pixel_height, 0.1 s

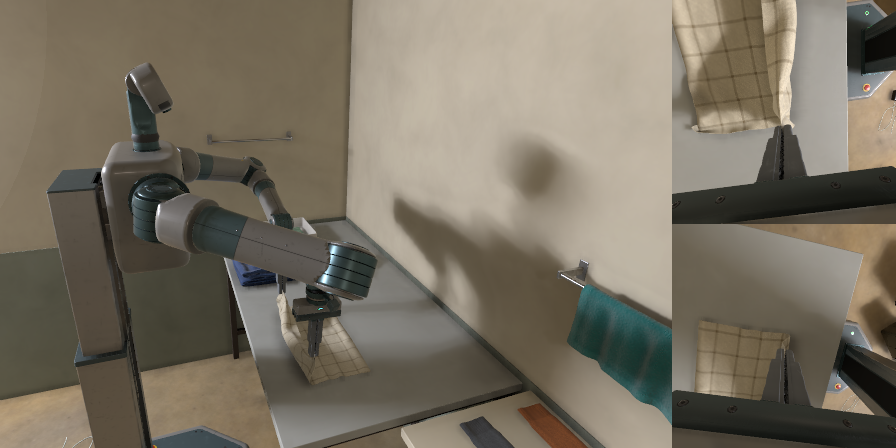R -49 794 1047, -7 100 -3, -93 -7 -37, 2. L -184 807 1419, -2 100 0, -93 -2 -37, 2. Base. Camera 900, 1 36 93, 100 -2 0

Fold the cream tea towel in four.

R325346111496500512499 L288288090499500503498
